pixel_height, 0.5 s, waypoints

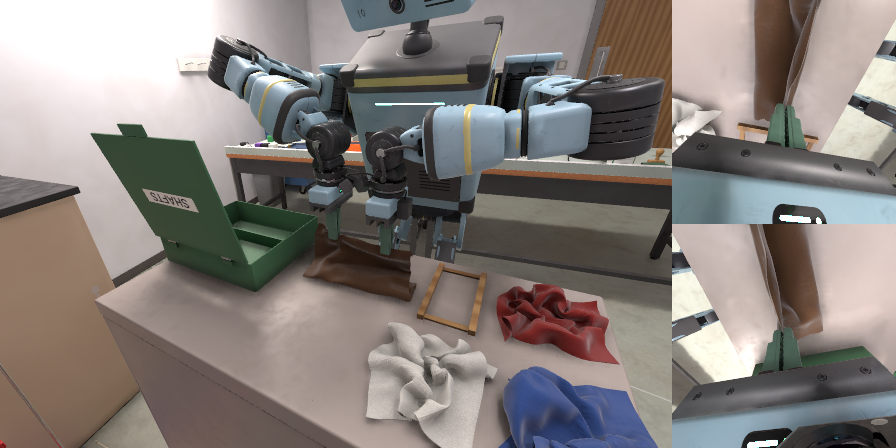R -20 325 621, 0 100 0, -48 0 -88, 2. L 90 332 559, 0 100 0, 49 0 87, 2. Base. Camera 420, -2 44 90, 100 5 0

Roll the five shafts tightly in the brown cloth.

R313240115499500501501 L372255108499500500499
